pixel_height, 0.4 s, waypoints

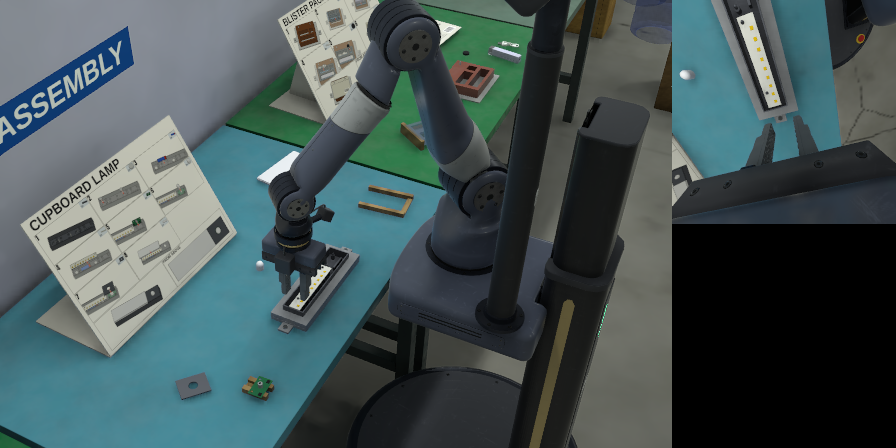R -75 1109 1172, 0 100 0, 90 0 -44, 29. Base. Camera 1204, 0 63 78, 100 0 0

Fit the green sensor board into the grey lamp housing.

R261354083500497500500 B500500500
